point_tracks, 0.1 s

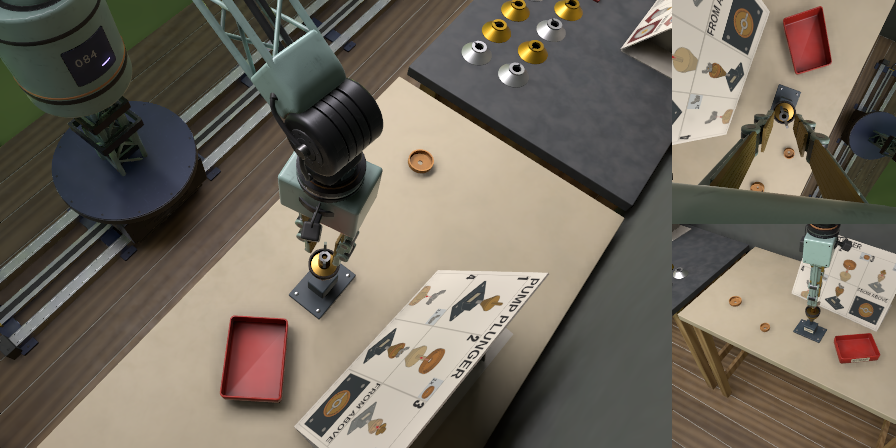R -17 37 924, -4 44 90, -89 -42 16, 40. Camera 1896, 5 -44 -90
0: (327.0, 212.8, 0.816)
1: (340.6, 252.4, 0.919)
2: (309.3, 237.3, 0.929)

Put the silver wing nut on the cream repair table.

0: (326.9, 213.2, 0.816)
1: (340.4, 252.7, 0.919)
2: (309.1, 237.5, 0.928)
